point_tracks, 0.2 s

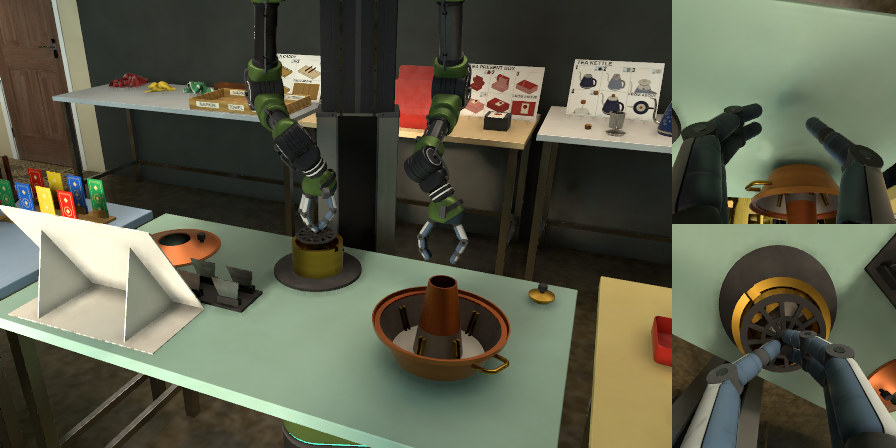R -48 3 1514, -6 93 37, -94 6 -32, 2, tips 0 -11 145, 12 7 146, -12 9 147. L 266 80 1469, -8 98 20, 92 15 -37, 48, tips 0 33 146, 12 -32 146, -12 -32 147. Base. Camera 736, -1 -92 -40
0: (318.9, 180.4, 1.470)
1: (320.5, 223.9, 1.518)
2: (312.5, 224.4, 1.511)
3: (0.000, -0.011, 0.145)
4: (0.012, 0.007, 0.146)
5: (-0.012, 0.009, 0.147)
10: (445.4, 207.9, 1.445)
11: (453.1, 256.7, 1.456)
12: (426.7, 252.1, 1.481)
13: (0.000, 0.033, 0.146)
14: (0.012, -0.032, 0.146)
15: (-0.012, -0.032, 0.147)
base: (0.000, 0.000, 0.000)

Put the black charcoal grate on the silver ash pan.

0: (319.1, 182.5, 1.472)
1: (320.3, 226.0, 1.519)
2: (313.0, 226.5, 1.512)
3: (0.000, -0.005, 0.142)
4: (0.012, 0.003, 0.145)
5: (-0.012, 0.000, 0.143)
